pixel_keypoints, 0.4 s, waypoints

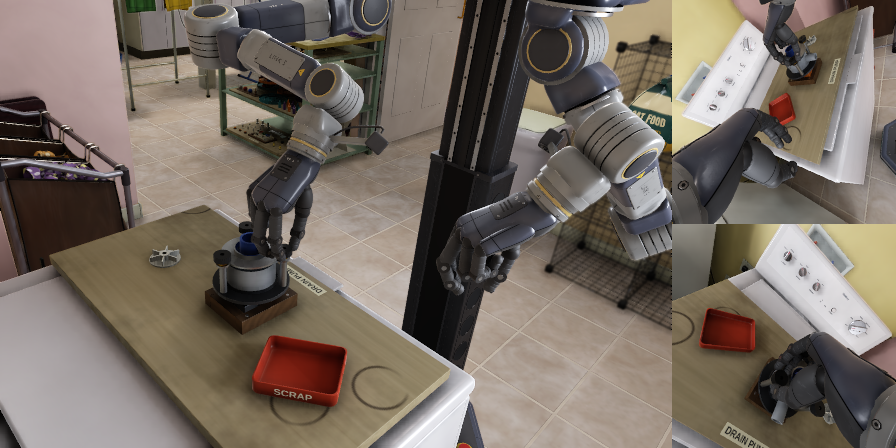R -77 34 787, -7 86 50, -63 35 -70, 20, tips 16 28 125, 24 62 126, 6 63 126, -10 40 66, -21 39 60. L 180 75 694, -7 86 50, 100 6 4, 27, tips 15 -26 124, 24 -68 125, 6 -68 125, -10 -40 66, -21 -39 59. Base. Camera 567, 7 -87 -49

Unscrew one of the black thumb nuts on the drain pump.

R449422502446526498446539507t500511497i499495498m500495498r500500495l501501496 L655462501655585501615582501t500500500i500499500m501499500r500500500l500500500 B500500500
